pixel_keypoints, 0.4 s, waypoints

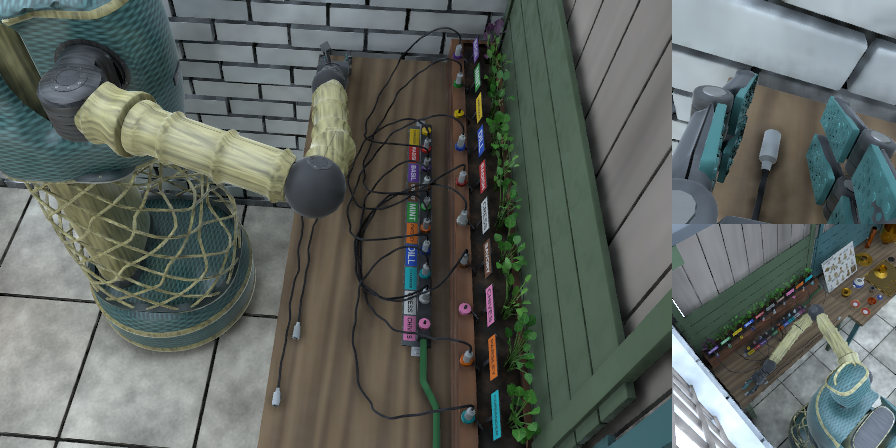R 1 -454 1759, 8 -49 87, 100 8 -5, 48. Base. Camera 1246, 0 -57 -82

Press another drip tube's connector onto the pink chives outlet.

R496283515491265514507266515 B500500500
